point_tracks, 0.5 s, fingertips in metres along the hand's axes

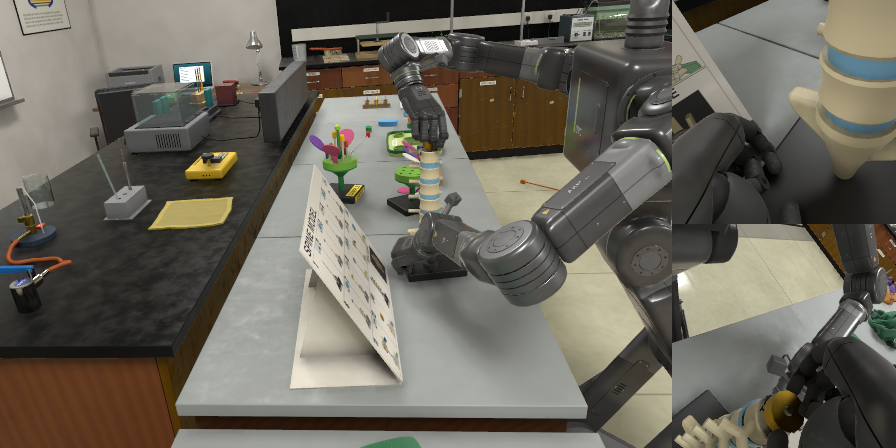R 207 -168 1203, 7 91 40, 40 35 -85, 19, tips 17 23 106, 17 69 107, 7 43 74, -10 40 66, -21 39 59. L 195 101 1274, 34 61 72, 82 18 -55, 14, tips 17 -26 106, 17 -68 107, 6 -43 74, -10 -40 66, -22 -39 59. Base. Camera 638, -7 -91 -40
0: (428.6, 92.3, 1.154)
1: (423.9, 145.0, 1.219)
2: (433.4, 149.0, 1.186)
3 thumb: (0.017, 0.023, 0.106)
4 index: (0.017, 0.069, 0.107)
5 middle: (0.007, 0.043, 0.074)
6 ring: (-0.010, 0.040, 0.066)
7 little: (-0.021, 0.039, 0.059)
10: (405.4, 235.7, 1.188)
11: (424.9, 267.6, 1.265)
12: (411.7, 264.3, 1.284)
13 thumb: (0.017, -0.026, 0.106)
14 index: (0.017, -0.068, 0.107)
15 middle: (0.006, -0.043, 0.074)
16 ring: (-0.010, -0.040, 0.066)
17 little: (-0.022, -0.039, 0.059)
base: (0.000, 0.000, 0.000)

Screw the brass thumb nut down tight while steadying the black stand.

0: (428.0, 92.5, 1.156)
1: (428.4, 145.7, 1.214)
2: (427.2, 148.5, 1.195)
3 thumb: (0.017, 0.031, 0.104)
4 index: (0.018, 0.060, 0.104)
5 middle: (0.007, 0.043, 0.071)
6 ring: (-0.010, 0.040, 0.063)
7 little: (-0.021, 0.039, 0.056)
10: (405.4, 237.0, 1.189)
11: (425.4, 269.0, 1.265)
12: (411.3, 265.4, 1.285)
13 thumb: (0.016, -0.025, 0.107)
14 index: (0.016, -0.068, 0.108)
15 middle: (0.006, -0.043, 0.075)
17 little: (-0.021, -0.039, 0.060)
